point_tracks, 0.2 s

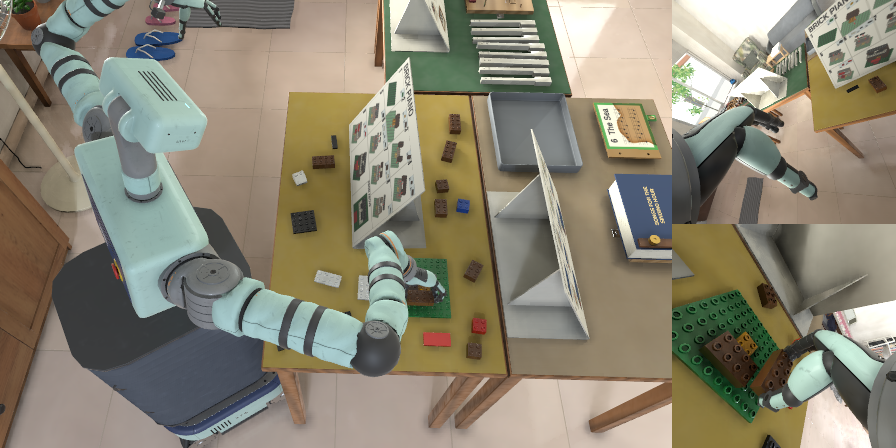R 200 171 1275, 0 68 73, 100 2 -2, 61, tips 13 4 105, 17 78 107, 3 76 105. L -338 -485 1333, 0 51 86, -86 44 -26, 81, tips 13 10 103, 18 -89 104, 3 -90 105. Base. Camera 2014, 0 -52 -86
0: (425.5, 263.5, 1.187)
1: (402.2, 294.6, 1.276)
2: (436.2, 295.5, 1.274)
3: (0.013, 0.004, 0.105)
4: (0.017, 0.078, 0.107)
5: (0.003, 0.076, 0.105)
10: (187.4, -15.6, 1.230)
11: (180.0, 34.7, 1.320)
12: (217.5, 20.8, 1.346)
13: (0.013, 0.010, 0.103)
14: (0.018, -0.089, 0.104)
15: (0.003, -0.090, 0.105)
base: (0.000, 0.000, 0.000)

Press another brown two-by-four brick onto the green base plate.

0: (425.2, 265.6, 1.192)
1: (405.0, 296.5, 1.281)
2: (432.7, 297.3, 1.279)
3: (0.013, 0.014, 0.104)
4: (0.017, 0.077, 0.107)
5: (0.003, 0.073, 0.105)
10: (187.4, -15.6, 1.230)
11: (179.9, 34.7, 1.320)
12: (217.5, 20.9, 1.346)
